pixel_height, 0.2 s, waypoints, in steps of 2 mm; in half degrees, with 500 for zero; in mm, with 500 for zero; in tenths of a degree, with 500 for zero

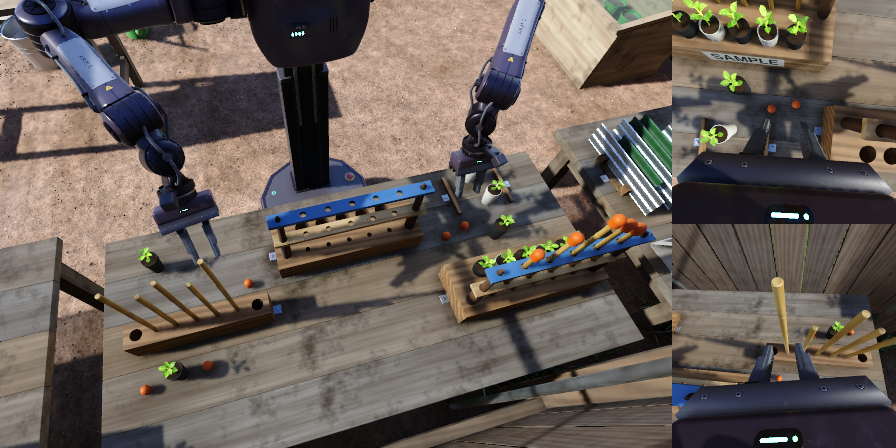R -257 715 313, 26 76 -59, -92 0 -40, 30. L 365 859 567, 9 94 -33, -96 0 -26, 41. Base. Camera 1780, 1 88 47, 100 -1 0

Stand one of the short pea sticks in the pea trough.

R188263531493514498500 L467189460500500500500 B500500500
